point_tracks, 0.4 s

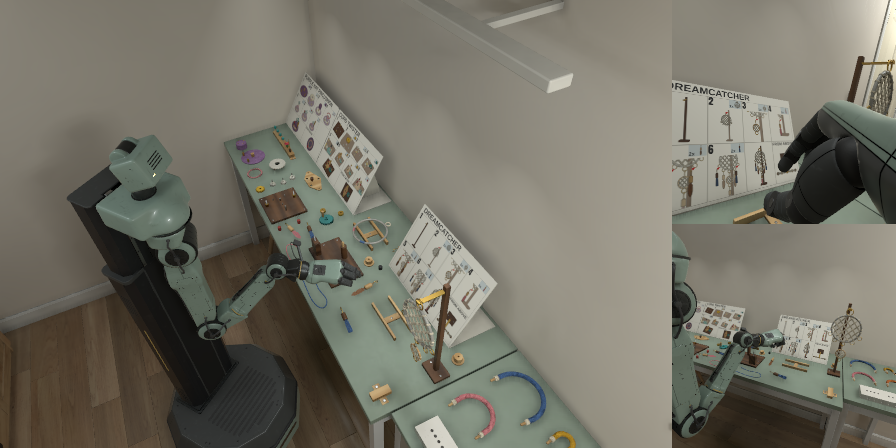R 55 177 1722, 69 32 65, 71 -14 -69, 15, tips 19 31 149, 20 79 150, 8 52 89, -13 49 80. Base. Camera 1519, -7 -71 -70
0: (326.7, 265.4, 1.643)
1: (347.3, 274.8, 1.734)
2: (354.8, 274.1, 1.710)
3: (0.019, 0.031, 0.149)
4: (0.020, 0.079, 0.150)
5: (0.008, 0.052, 0.089)
6: (-0.013, 0.049, 0.080)
base: (0.000, 0.000, 0.000)

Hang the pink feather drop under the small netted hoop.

0: (316.6, 242.6, 1.719)
1: (333.6, 254.2, 1.815)
2: (341.3, 252.0, 1.797)
3: (0.019, 0.032, 0.149)
4: (0.020, 0.080, 0.150)
5: (0.008, 0.052, 0.090)
6: (-0.014, 0.049, 0.080)
